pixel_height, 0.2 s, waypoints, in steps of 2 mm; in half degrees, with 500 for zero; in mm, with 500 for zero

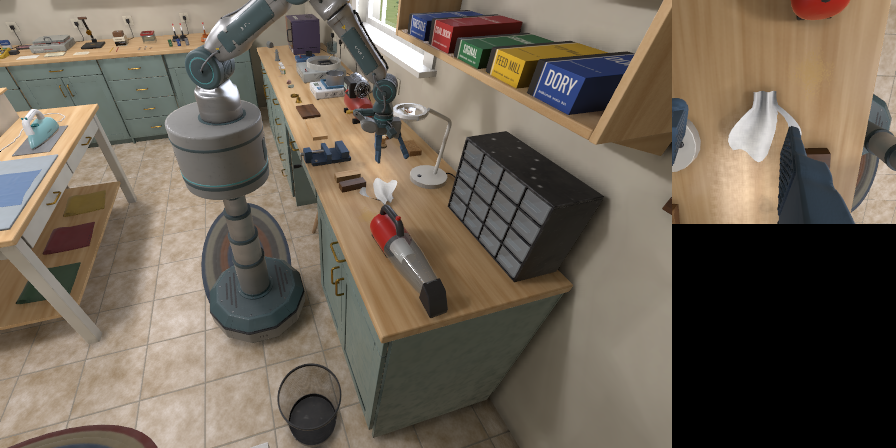R 157 623 1072, 1 100 0, -100 1 -3, 83. Camera 1708, 0 66 75, 100 0 0

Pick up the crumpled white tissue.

R380170519499483498501
